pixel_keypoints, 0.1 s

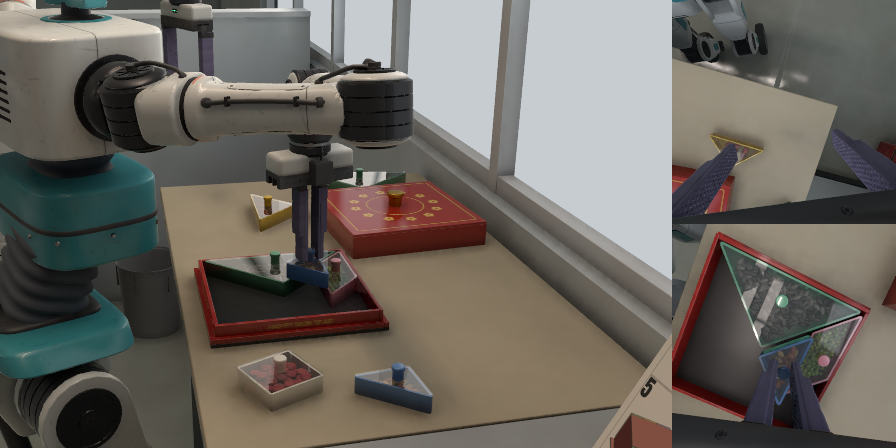R -42 43 1349, -2 94 35, 86 -17 49, 17. L -298 -279 1722, -2 94 35, -62 -28 73, 128. Base. Camera 593, 2 -94 -35

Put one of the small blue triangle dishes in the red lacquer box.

R473435501467544504479541498 B500500500
